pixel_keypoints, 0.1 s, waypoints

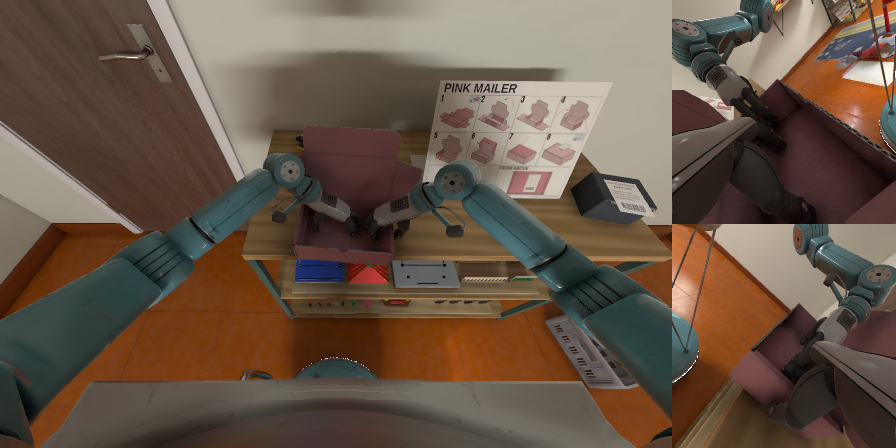R 126 30 593, 2 56 83, -99 -7 8, 29, tips 16 26 124, 21 69 125, 4 72 124. L -2 17 620, 2 55 83, -100 -7 7, 85, tips 16 4 124, 21 -94 126, 4 -97 125. Base. Head 0 56. Camera 1300, 0 -56 -83

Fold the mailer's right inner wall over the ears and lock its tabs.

R562473499557517503541515497t500503499i500498500m500500500 L497471517480510512515514515t500496501i500499500m500502501 B500501500 E500500
